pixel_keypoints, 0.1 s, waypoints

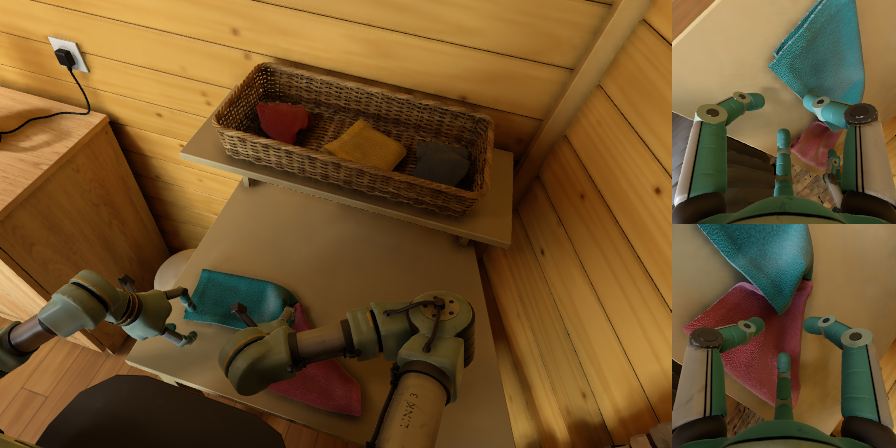R -105 234 813, 8 14 99, 97 -25 -5, 50, tips 0 -33 146, 29 17 147, -29 16 147. L -323 210 837, 31 38 87, 31 -91 28, 50, tips 0 33 146, 28 -17 147, -28 -17 147. Base. Camera 874, 7 -61 -79

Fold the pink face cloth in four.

R441668479438665480469666479t500500500i499500500m501500500 L309622481359621481343674469t500500500i500500500m499500500 B500500500
